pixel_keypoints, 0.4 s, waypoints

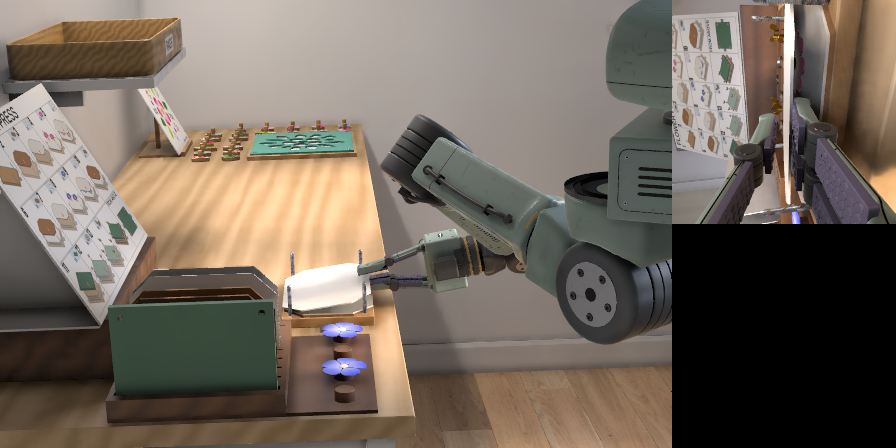R 53 81 1756, -98 20 5, 20 94 26, 11. Base. Camera 587, -3 -96 -27

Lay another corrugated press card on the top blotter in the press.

R627543495549550496555583497 B500500500
